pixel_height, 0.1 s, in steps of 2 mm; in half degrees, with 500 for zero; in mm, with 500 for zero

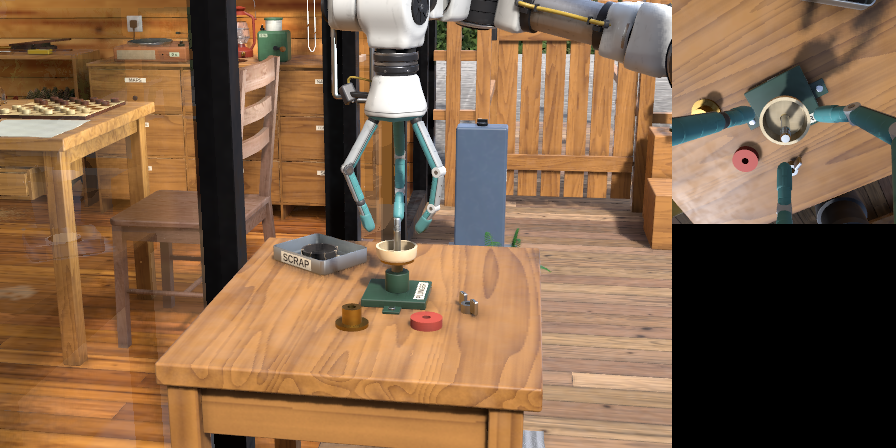R 77 362 1297, 0 100 0, 93 0 37, 64, tips 0 -38 199, 33 20 199, -34 20 199. Camera 1296, 0 27 96, 100 2 0

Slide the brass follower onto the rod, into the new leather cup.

R383205481500500500501t500500500i501500500m499500500
